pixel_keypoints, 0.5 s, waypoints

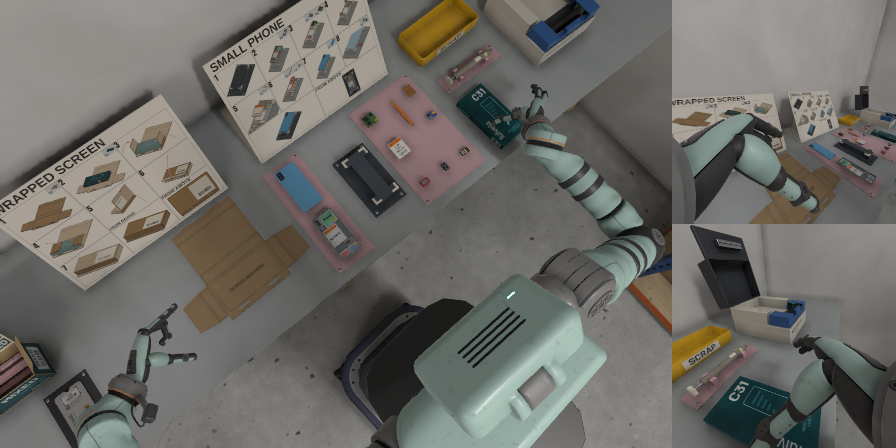R 429 -293 1226, -48 -32 82, 75 -63 20, 81, tips 12 -31 89, 18 110 90, 3 111 91. L -285 199 924, 68 -24 69, 39 92 -5, 60, tips 13 11 103, 13 -88 104, 5 -36 62. Base. Camera 1984, 0 -26 -97

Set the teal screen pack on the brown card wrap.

R704335521652343519679308519t500504504i500493505m500495504 L283701500353686500339632500t500493501i500507500m500500500 B500500500
